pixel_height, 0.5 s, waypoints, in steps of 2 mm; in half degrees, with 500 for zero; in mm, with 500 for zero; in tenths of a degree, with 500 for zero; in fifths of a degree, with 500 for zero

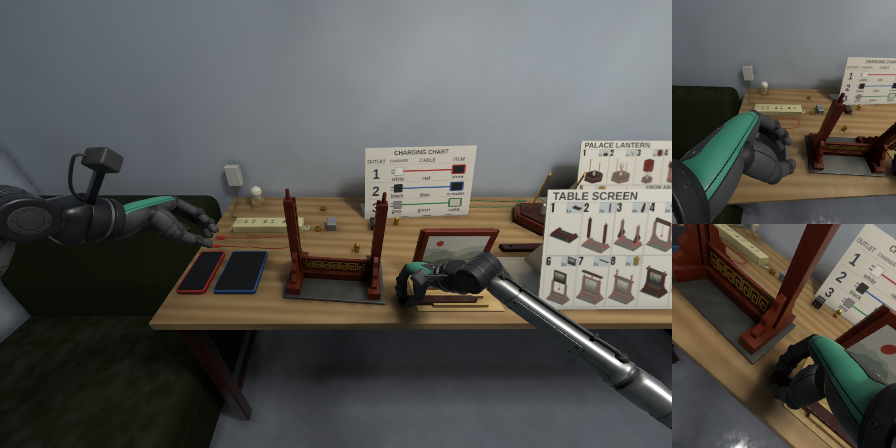R 177 508 385, -19 98 -4, -24 -1 97, 20, tips 16 27 125, 24 62 126, 6 63 125, -11 43 56, -22 42 51. L -244 284 354, 61 77 16, 25 0 -97, 20, tips 15 -29 124, 24 -65 126, 6 -64 125, -10 -40 66, -22 -39 59. Base. Head 0 30. Camera 1335, 0 59 81, 100 0 0

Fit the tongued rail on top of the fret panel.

R423296413499524501510t499497500i500508500m500506500r501496508l500498506 L206235526500500500499t500501500i500500500m500500500r500500500l500500500 B500500500
